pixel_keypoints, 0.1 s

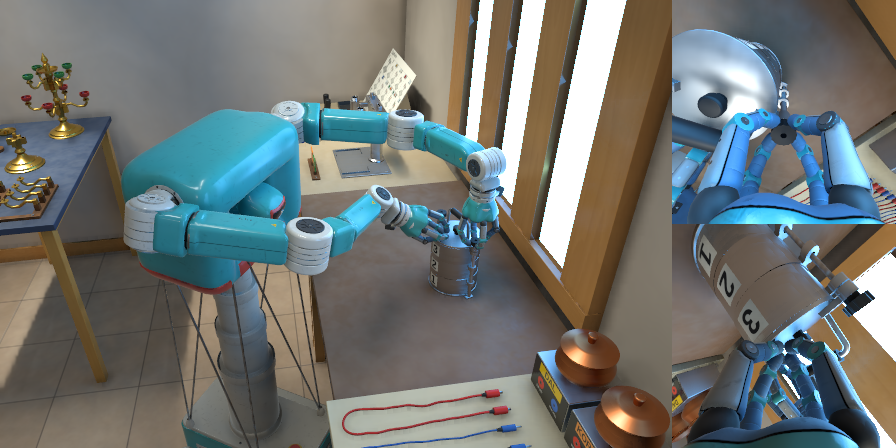R 274 24 1441, 84 34 41, 50 -79 -36, 7, tips 0 -10 123, 10 0 123, 0 10 123, -10 0 124. L 351 43 1400, 3 84 54, 100 -5 2, 20, tips 0 15 121, 15 0 121, 0 -18 122, -18 0 122. Base. Camera 1761, -3 -84 -54

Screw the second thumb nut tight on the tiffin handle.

R568491502600525504610506500t500485505i500500500m500500500r500500500 L644462500643525497633523501t500478485i467500473m500537470r535500471 B500500500
